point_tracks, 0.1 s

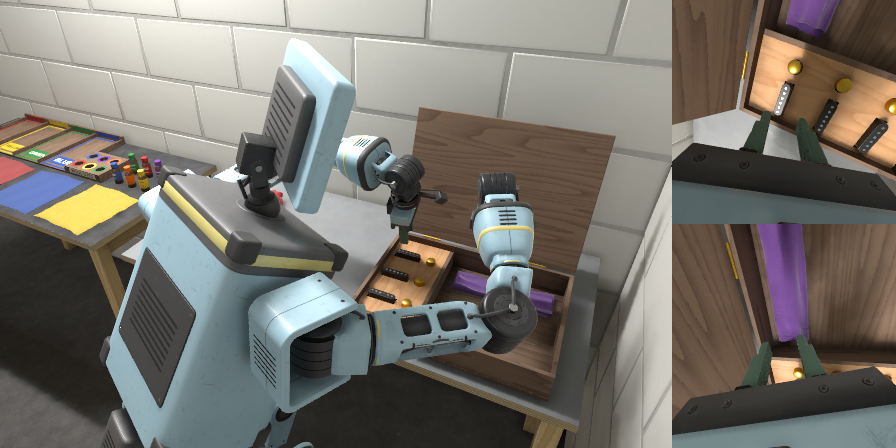R 371 60 1193, 13 65 75, -36 73 -58, 36. L 185 24 1260, 13 66 74, -35 73 -59, 36. Base. Camera 891, -3 -83 -56
0: (490.7, 215.0, 1.103)
1: (487.2, 238.8, 1.209)
2: (483.1, 256.1, 1.176)
10: (404.6, 200.2, 1.171)
11: (402.8, 240.2, 1.243)
12: (408.6, 224.2, 1.276)
base: (0.000, 0.000, 0.000)

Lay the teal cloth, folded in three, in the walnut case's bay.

10: (404.6, 200.2, 1.170)
11: (402.8, 240.2, 1.243)
12: (408.6, 224.2, 1.276)
base: (-0.018, 0.030, 0.039)
